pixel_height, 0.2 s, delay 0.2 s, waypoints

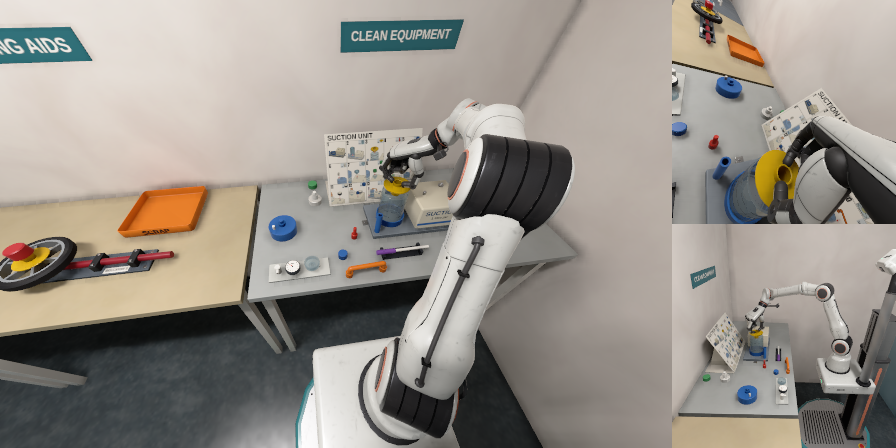R 221 504 657, -2 100 0, -80 -1 60, 15, tips 24 39 155, 25 88 157, 9 64 89, -14 61 79, -31 59 72. Base. Camera 691, 0 74 68, 100 0 0

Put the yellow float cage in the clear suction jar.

R395186173501500498485t501507497i501493496m500500501r500500500l501500500 B500500500
